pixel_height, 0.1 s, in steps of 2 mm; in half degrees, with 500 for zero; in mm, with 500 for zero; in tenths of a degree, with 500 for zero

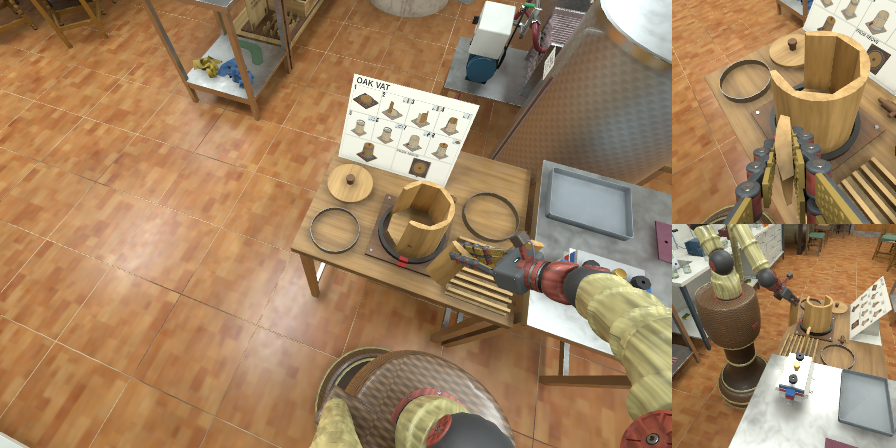R 311 726 273, -46 72 51, 79 8 61, 14. Base. Camera 1756, 0 90 44, 100 0 0

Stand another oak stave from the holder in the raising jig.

R436247515500519501486 B500500500
